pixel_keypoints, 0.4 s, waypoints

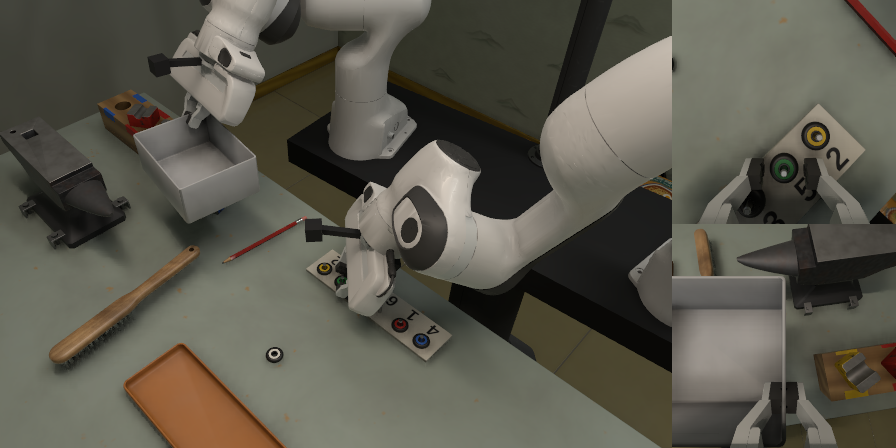R -242 -179 991, -48 83 30, -60 -55 58, 3. L 11 84 930, -53 62 58, -2 -69 72, 35. Camera 729, 0 -72 -69

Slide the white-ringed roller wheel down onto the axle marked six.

R386242500358344501354336498 L548498483503550486505594479
